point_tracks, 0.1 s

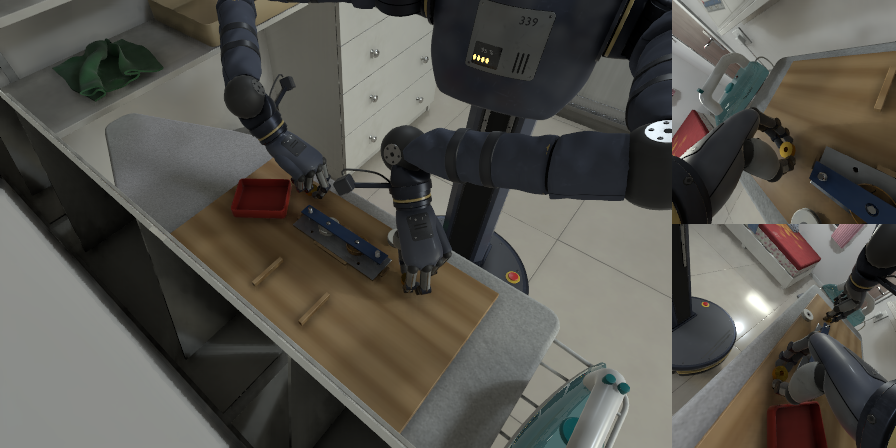R -52 -76 867, 6 62 78, 86 36 -35, 18, tips 15 30 124, 24 63 126, 6 63 125, -10 43 56, -22 42 51. L 125 92 720, 5 63 78, -24 -75 62, 17, tips 15 -30 124, 24 -62 125, 6 -62 125, -10 -42 56, -22 -42 51. Base. Camera 1536, -5 -63 -78
0: (303.0, 141.2, 0.774)
1: (301.9, 183.3, 0.874)
2: (317.5, 189.4, 0.860)
3: (0.015, 0.030, 0.124)
4: (0.024, 0.063, 0.126)
5: (0.006, 0.063, 0.125)
6: (-0.010, 0.043, 0.056)
7: (-0.022, 0.042, 0.051)
10: (414.5, 234.2, 0.627)
11: (404.1, 267.8, 0.731)
12: (411.7, 285.9, 0.708)
13: (0.015, -0.030, 0.124)
14: (0.024, -0.062, 0.125)
15: (0.006, -0.062, 0.125)
16: (-0.010, -0.042, 0.056)
17: (-0.022, -0.042, 0.051)
base: (0.000, 0.000, 0.000)

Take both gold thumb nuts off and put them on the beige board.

0: (303.4, 143.0, 0.778)
1: (305.3, 186.0, 0.876)
2: (314.5, 189.6, 0.868)
3: (0.016, 0.039, 0.122)
4: (0.023, 0.057, 0.124)
5: (0.006, 0.059, 0.124)
6: (-0.010, 0.044, 0.055)
10: (414.8, 235.8, 0.631)
11: (405.8, 272.5, 0.731)
12: (410.4, 283.4, 0.717)
13: (0.017, -0.042, 0.120)
14: (0.023, -0.054, 0.123)
15: (0.006, -0.058, 0.124)
16: (-0.010, -0.042, 0.057)
17: (-0.021, -0.042, 0.052)
